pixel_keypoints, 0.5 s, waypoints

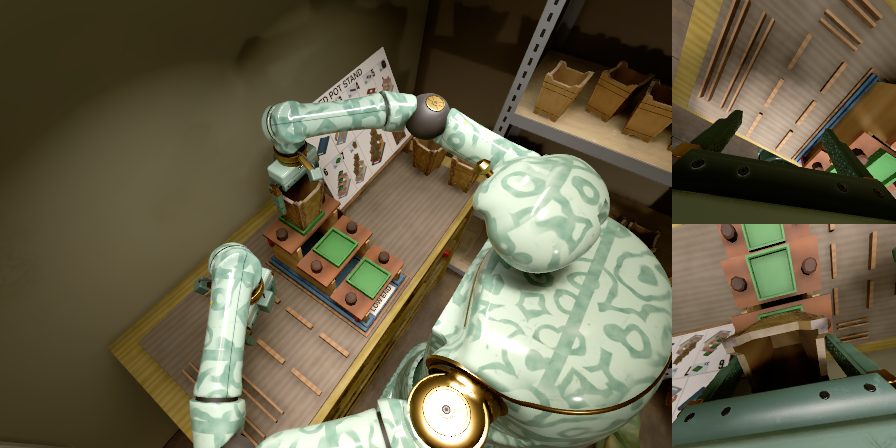R -90 -74 853, 3 57 82, -61 66 -44, 110. L -163 195 768, 3 57 82, 30 -79 54, 110. Base. Camera 1739, -3 -57 -82

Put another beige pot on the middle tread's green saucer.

R453373450 L411598500 B500500500
